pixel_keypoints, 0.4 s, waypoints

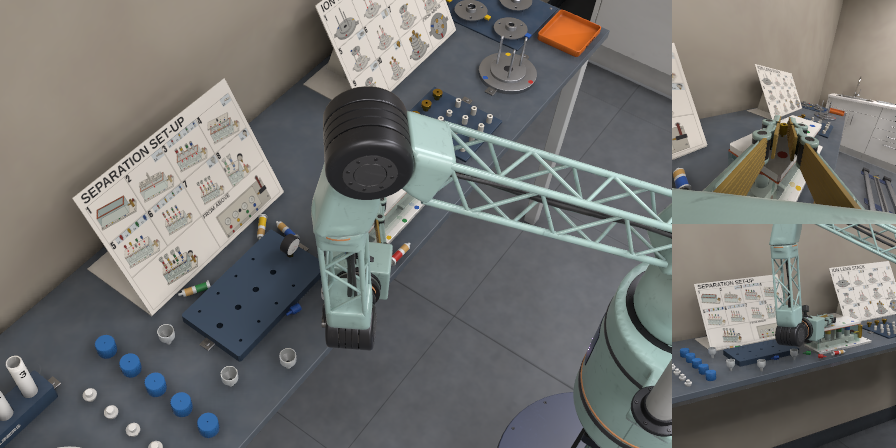R 71 -58 1784, 13 -72 69, 99 10 -8, 14. Camera 1492, 1 -62 -78

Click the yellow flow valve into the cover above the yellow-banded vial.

R527525506528463506537464506
